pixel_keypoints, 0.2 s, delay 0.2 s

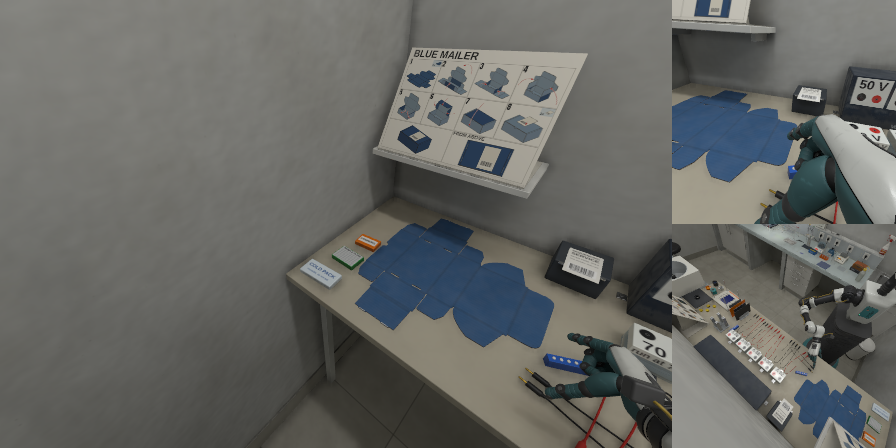R 398 243 488, -28 32 91, 67 -61 42, 72, tips 15 -12 123, 15 106 124, 6 44 75, -10 41 66, -21 39 60. Base. Head 23 33. Camera 619, -3 -81 -59

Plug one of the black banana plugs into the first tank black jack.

R817726499718739502734677497t500500500i500500500m500500500r500500500l500500500 B512531507
